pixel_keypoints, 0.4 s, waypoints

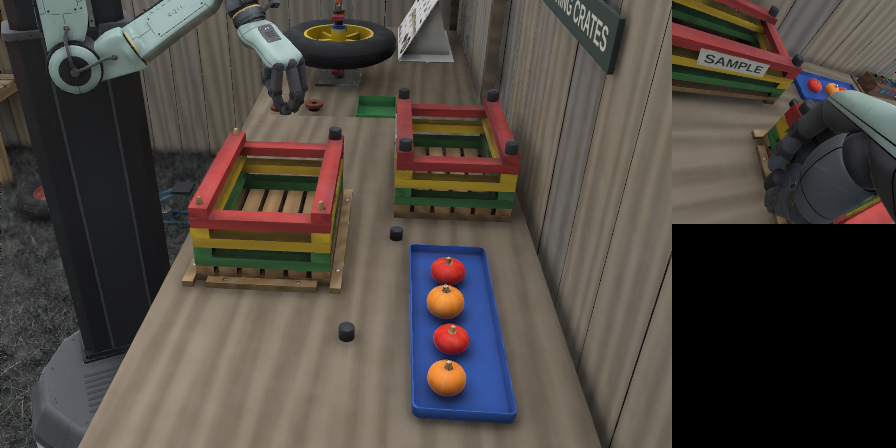R -104 -245 1318, 1 85 52, 70 37 -62, 15, tips 19 39 148, 31 73 150, 8 72 149, -14 51 68. Base. Camera 1483, 0 -86 -52

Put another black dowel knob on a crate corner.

R408233441411324442415329446t503516496i498491497m500494498r500499500 B500500500
